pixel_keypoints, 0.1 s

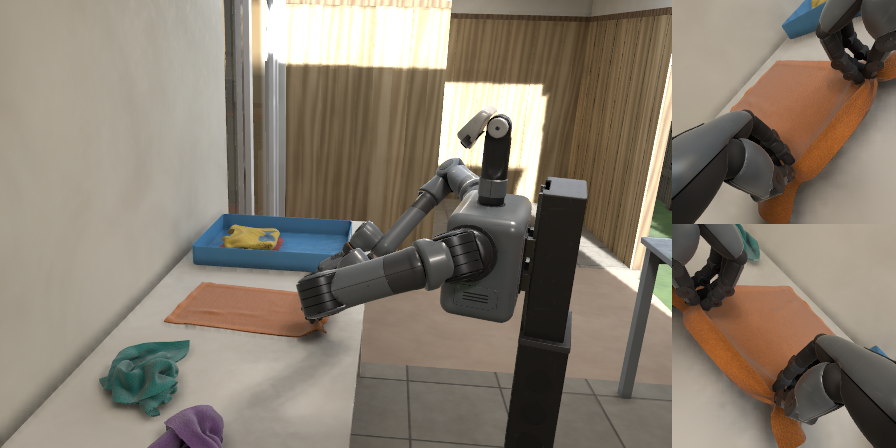R -23 215 1845, -10 94 31, -99 -7 -12, 0, tips 17 45 121, 24 56 125, 6 58 125, -13 50 121. L -50 266 1684, -9 95 31, 90 21 -39, 0, tips 18 -44 121, 25 -59 125, 6 -58 125, -13 -52 121. Base. Camera 1605, 3 -95 -30

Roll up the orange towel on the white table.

R488543500493596499487597499t504526486i498480491m500488495r500500500 L478575501482633499476632500t503475487i498521491m500511495r500499500 B500500500
